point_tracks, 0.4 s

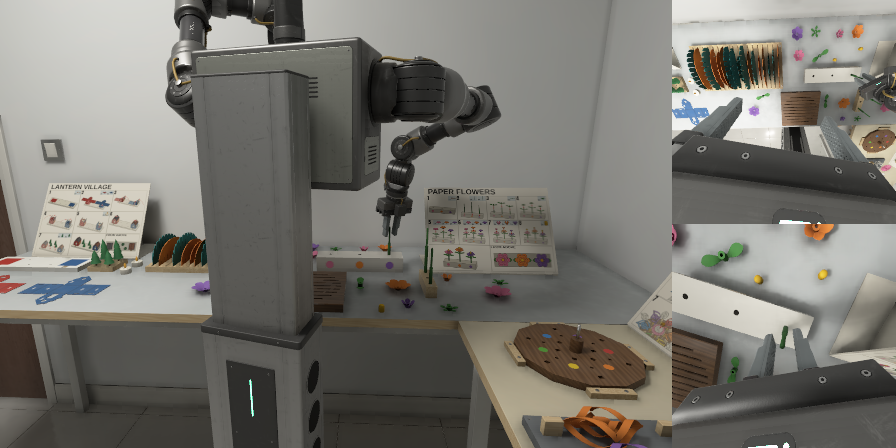R 182 27 1315, -9 90 42, 90 -11 43, 26. L -174 -388 1285, 1 97 24, 95 7 -32, 110. Base. Camera 474, -1 -97 -24
0: (394.6, 197.9, 1.265)
1: (383.3, 231.9, 1.305)
2: (394.6, 230.3, 1.325)
10: (280.5, 66.0, 1.256)
11: (300.2, 104.5, 1.264)
12: (264.4, 105.4, 1.305)
base: (0.000, 0.000, 0.000)

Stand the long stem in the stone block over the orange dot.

0: (400.4, 182.1, 1.230)
1: (389.8, 218.5, 1.263)
2: (401.1, 216.9, 1.285)
10: (280.5, 65.9, 1.256)
11: (300.2, 104.4, 1.264)
12: (264.4, 105.4, 1.305)
